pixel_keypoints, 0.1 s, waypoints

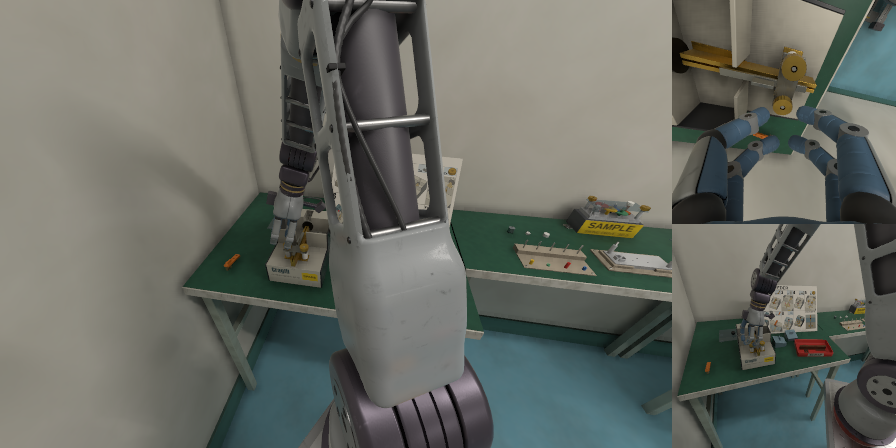R -149 38 695, -29 79 55, 9 59 -80, 29, tips 18 -23 146, 18 22 146, -18 12 143, -18 -14 143. Base. Head -50 37. Camera 1388, 0 -80 -60

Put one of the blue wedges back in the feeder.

R476438526461493496472507501t501500500i500502500m500510503r500492503 B500500500 E505501
